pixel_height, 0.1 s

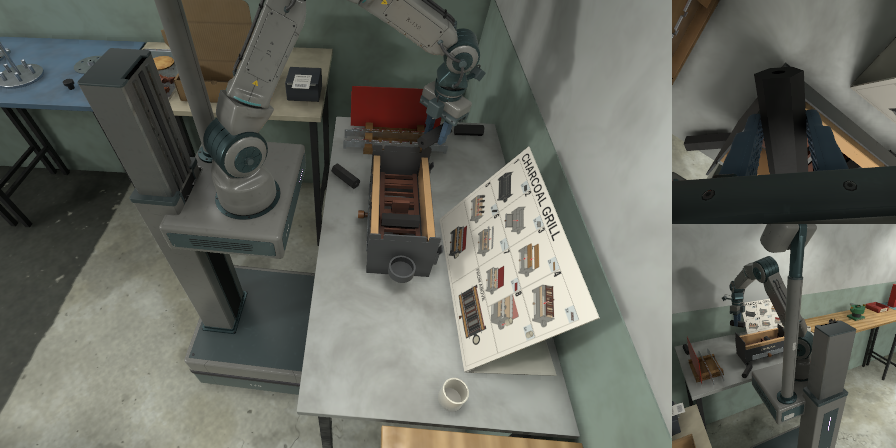R 249 643 821, -4 100 6, 63 7 -77, 35. Base. Camera 857, 0 77 64, 100 0 0

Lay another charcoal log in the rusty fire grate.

R425134216500530501494 B500500500
